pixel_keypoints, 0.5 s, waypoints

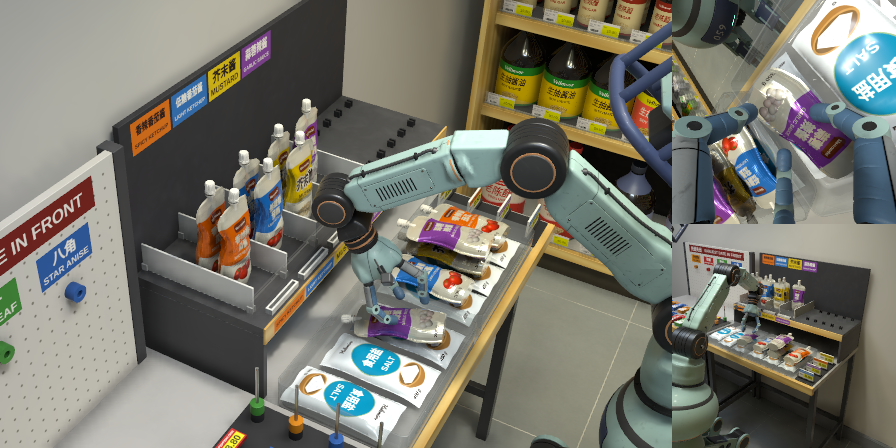R 126 145 1678, 51 74 44, -83 28 49, 60, tips 0 -38 147, 33 19 146, -33 19 146. Base. Camera 1214, 4 -80 -60

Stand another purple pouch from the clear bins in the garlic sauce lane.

R538544499592605496546624501t500490500i509505500m491505500 B500500500
